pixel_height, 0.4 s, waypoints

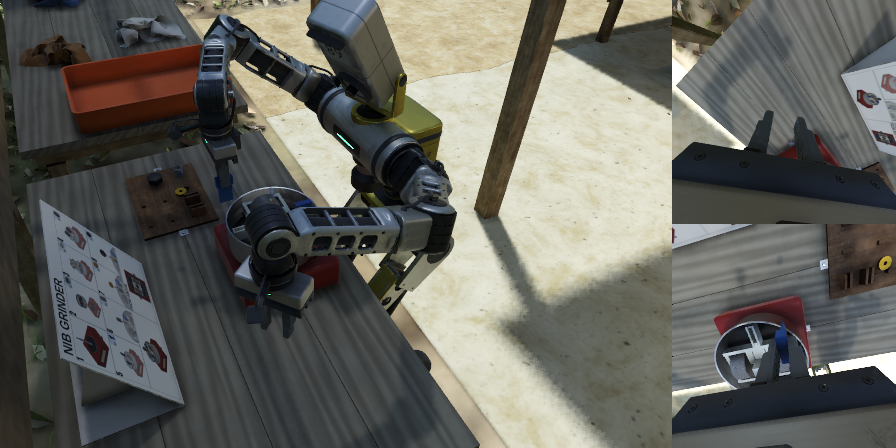R -228 739 945, 0 100 0, -45 0 89, 13. L -73 709 525, 0 100 0, -92 0 40, 30. Base. Camera 990, 2 68 74, 100 -3 0

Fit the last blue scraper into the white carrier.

R237196244499500500493 L276324281 B500500500
